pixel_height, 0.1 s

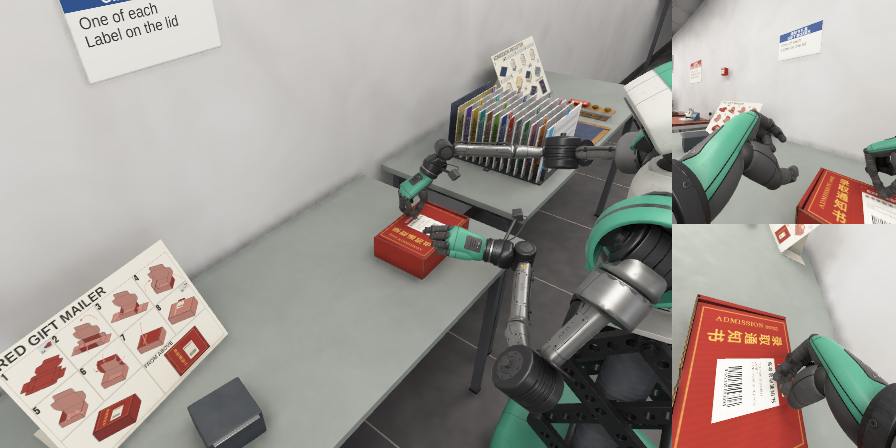R 191 833 1175, 4 100 1, -96 5 -28, 0, tips 12 40 119, 22 43 123, 4 47 124, -10 40 64, -21 39 58. L 212 741 951, -57 45 69, 76 61 23, 26, tips 15 -18 124, 15 -75 125, 6 -44 74, -10 -41 66, -21 -39 59. Base. Camera 930, -3 59 81, 100 6 0

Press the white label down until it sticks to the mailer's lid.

R416211098500500500500t503512496i499495498m500493496r500500497l501500497 L434234189500500500499t500500500m500500500r500500500l499500500 B500500500
